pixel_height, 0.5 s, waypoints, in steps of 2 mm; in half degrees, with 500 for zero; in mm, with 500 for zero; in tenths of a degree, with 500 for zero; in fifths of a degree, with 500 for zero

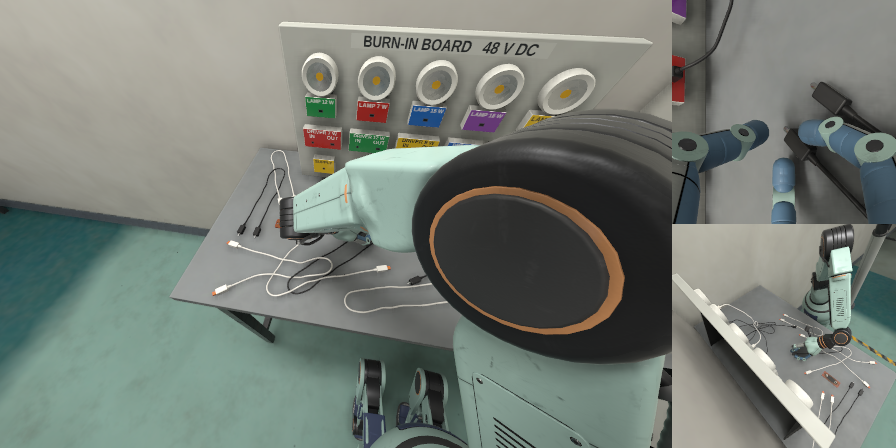R 89 493 366, 63 64 44, -54 77 -35, 27, tips 0 -22 146, 18 11 147, -19 11 146. Base. Head 10 54. Camera 1324, 0 80 59, 100 0 0

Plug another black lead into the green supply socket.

R368225408500500500492t500503499i496498499m505498499 B500500500
